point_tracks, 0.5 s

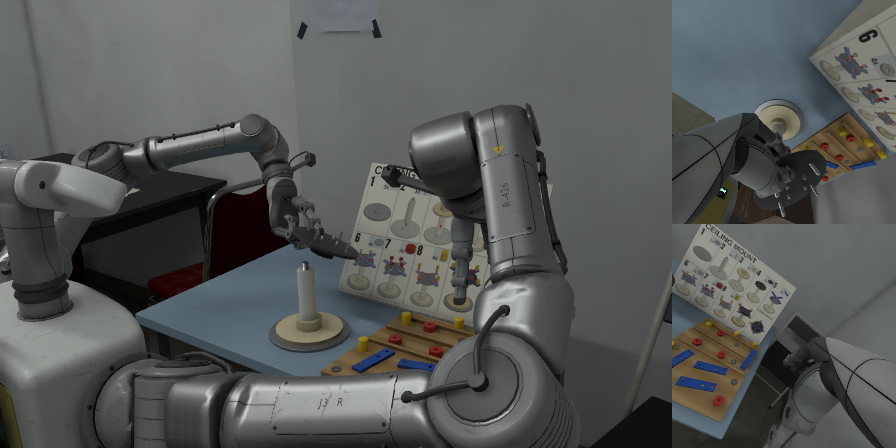R 200 78 931, 4 95 31, 68 -25 68, 104, tips 9 -10 133, 25 112 135, 7 113 135, -11 113 131. L -38 20 1307, 61 40 -69, 28 -91 -29, 0, tips 17 -43 133, 26 -59 135, 7 -57 135, -11 -47 60. Base. Camera 611, -5 -95 -31
0: (480.6, 196.2, 0.894)
1: (453.5, 293.4, 0.889)
2: (501.2, 265.7, 0.974)
3: (0.009, -0.010, 0.133)
4: (0.025, 0.112, 0.135)
5: (0.007, 0.113, 0.135)
6: (-0.011, 0.113, 0.131)
10: (281.9, 209.2, 1.390)
11: (317.1, 228.3, 1.305)
12: (314.3, 237.6, 1.310)
13: (0.017, -0.043, 0.133)
14: (0.026, -0.059, 0.135)
15: (0.007, -0.057, 0.135)
16: (-0.011, -0.047, 0.060)
base: (0.000, 0.000, 0.000)

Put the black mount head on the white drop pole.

0: (480.1, 196.0, 0.894)
1: (453.2, 293.3, 0.889)
2: (500.9, 265.4, 0.974)
10: (266.8, 216.5, 1.389)
11: (298.7, 224.8, 1.293)
12: (300.0, 234.3, 1.300)
13: (0.021, -0.085, 0.108)
14: (0.021, -0.035, 0.123)
15: (0.004, -0.033, 0.119)
16: (-0.011, -0.046, 0.061)
